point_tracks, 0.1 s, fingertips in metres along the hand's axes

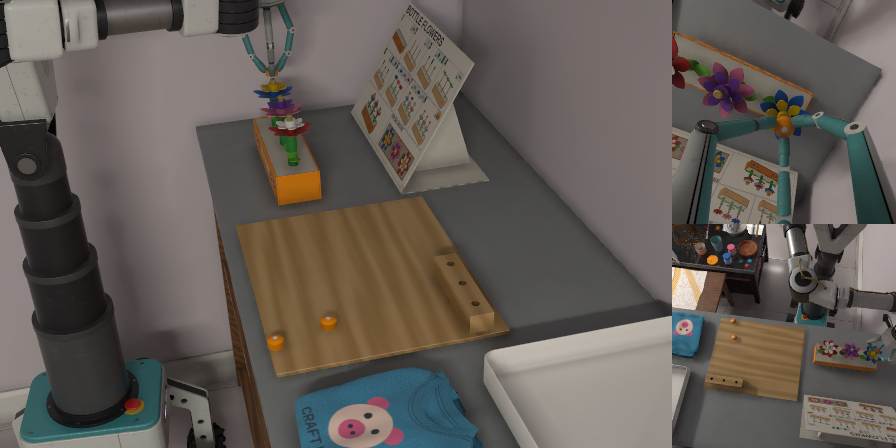R -139 -335 1946, 5 85 52, -13 -51 85, 22, tips 0 -17 199, 15 9 199, -15 9 199. Base. Camera 1709, -5 -86 -52
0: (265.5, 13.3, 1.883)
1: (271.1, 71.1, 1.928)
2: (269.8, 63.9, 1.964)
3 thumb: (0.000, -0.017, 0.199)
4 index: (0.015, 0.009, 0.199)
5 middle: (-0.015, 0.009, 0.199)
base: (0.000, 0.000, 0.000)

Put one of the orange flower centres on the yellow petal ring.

0: (266.4, 19.0, 1.888)
1: (271.4, 75.0, 1.940)
2: (270.6, 70.3, 1.963)
3 thumb: (0.000, -0.011, 0.197)
4 index: (0.004, 0.004, 0.195)
5 middle: (-0.005, 0.003, 0.196)
